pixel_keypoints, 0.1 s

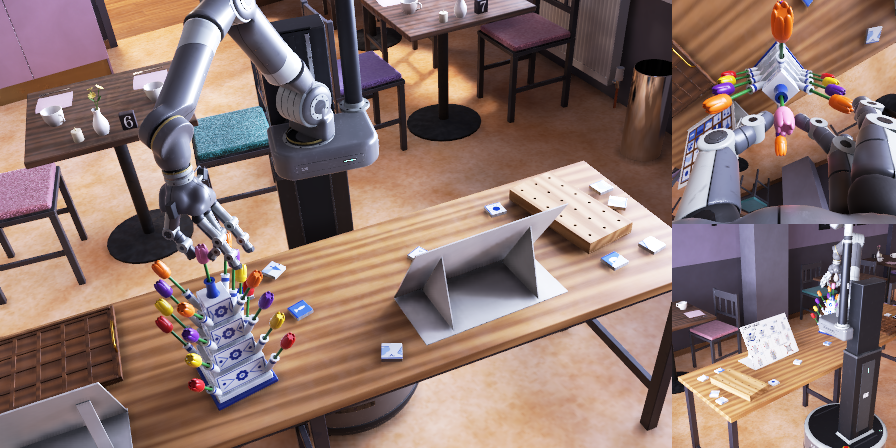R -289 57 1458, 14 84 53, 95 4 -31, 26, tips 0 -26 176, 30 98 176, 0 24 179, -30 94 177. Base. Camera 1296, -10 -79 -60

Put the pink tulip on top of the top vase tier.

R350462496353532498376535495t500492500i500506496m500508500r500507496 B500500500
